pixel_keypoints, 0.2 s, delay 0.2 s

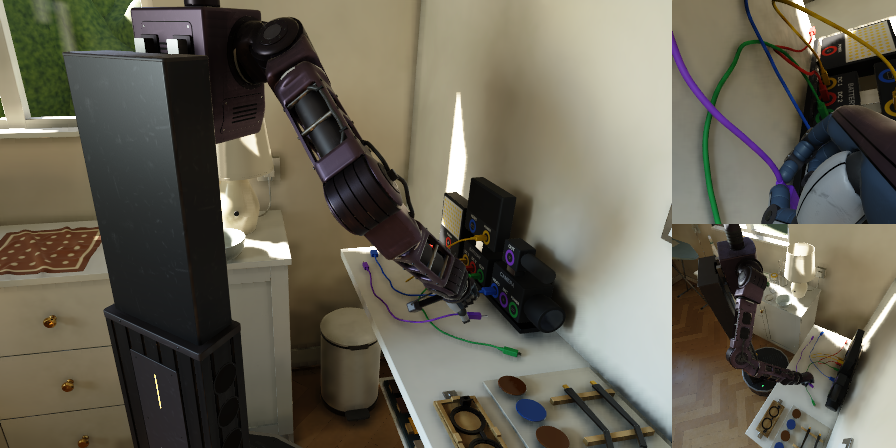R 270 193 951, 48 81 34, 9 -44 90, 0, tips 14 31 91, 15 46 92, 5 37 56, -9 35 50, -18 34 45. Base. Camera 592, 1 -92 -39

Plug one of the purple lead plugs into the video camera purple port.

R615564530635627544631618543t501504498i500497499m500500500r500500500l500500500
